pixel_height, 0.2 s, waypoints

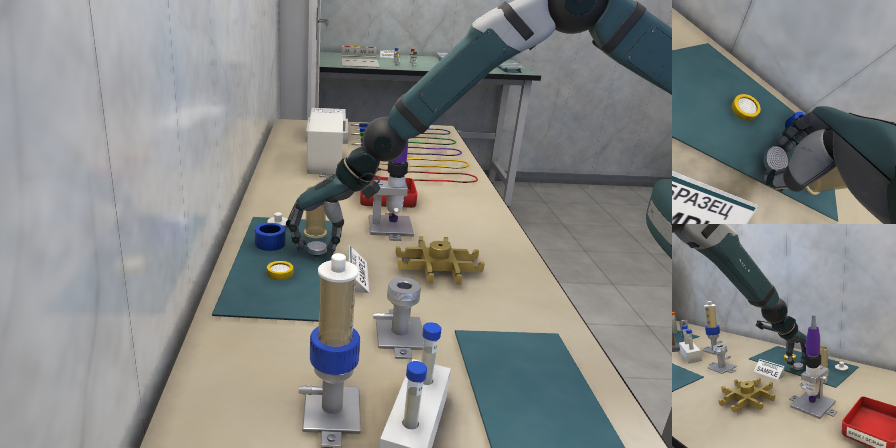R -20 485 983, 0 100 0, -98 0 20, 43, tips 15 18 124, 21 75 126, 4 75 125. Base. Camera 514, 2 41 91, 100 -4 0

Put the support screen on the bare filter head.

R315244024500500500486t500506500i500490500m500492500 B500500500
